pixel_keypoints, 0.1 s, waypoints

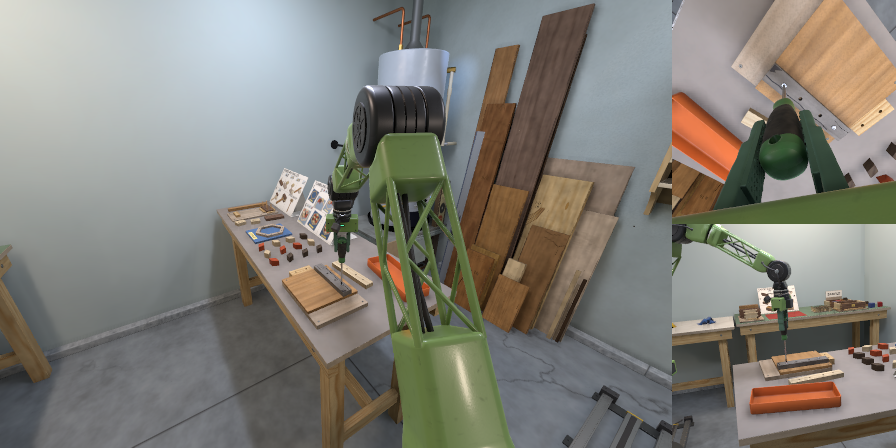R 22 101 985, 0 92 38, -100 -1 3, 33. Base. Camera 670, 0 -92 -38

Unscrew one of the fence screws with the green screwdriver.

R505495501510540501499540501 B500500500
